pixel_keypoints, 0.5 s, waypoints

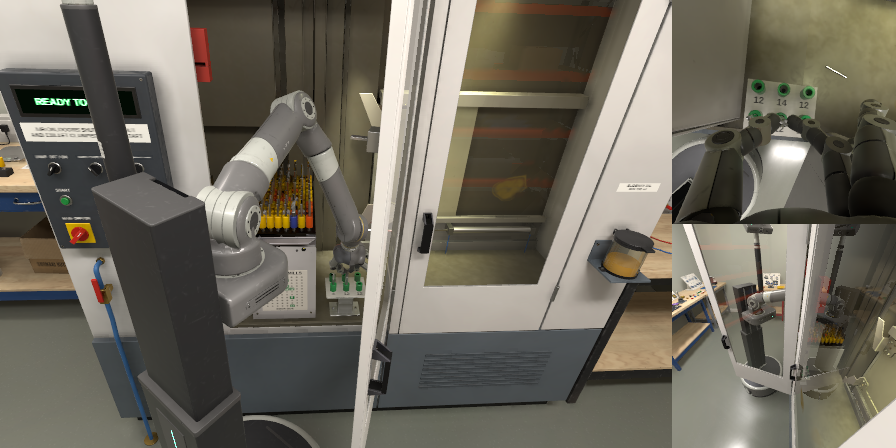R 43 169 1486, -3 56 83, 99 -9 9, 7, tips 0 -17 175, 30 106 172, 0 13 178, -30 106 172. Base. Camera 1717, 3 -86 -51

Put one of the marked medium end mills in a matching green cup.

R512538495505562496516561496t500493500i500509493m500507500r500509493 B500500500
